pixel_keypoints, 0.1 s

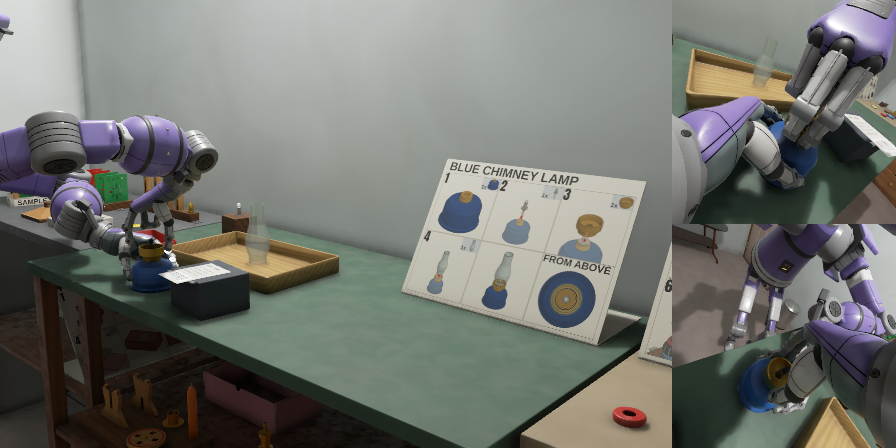R -389 43 1551, 0 98 22, -98 -4 18, 59, tips 15 10 125, 23 83 126, 7 84 125, -10 41 66. L -391 101 1573, 49 69 -54, -81 13 -57, 79, tips 15 1 125, 24 -93 126, 6 -94 125, -10 -43 56. Base. Camera 482, 0 -97 -22

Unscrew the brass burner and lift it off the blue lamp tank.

R312449501335534500297530501t500500500i500500500m500499500r500500500 L297511500297574503335565497t501464498i499519500m499517499r500500500 B500500500
